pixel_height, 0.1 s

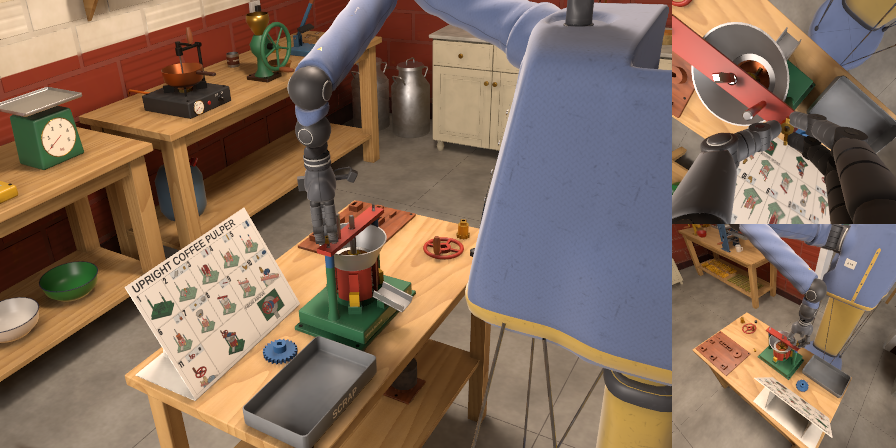R -72 780 1419, 4 100 6, 2 6 -100, 8, tips 0 -15 176, 15 15 177, -15 15 177. Base. Camera 1057, -3 47 88, 100 6 0

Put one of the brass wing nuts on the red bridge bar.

R326233276500500501492t500507498i500495499m500495498
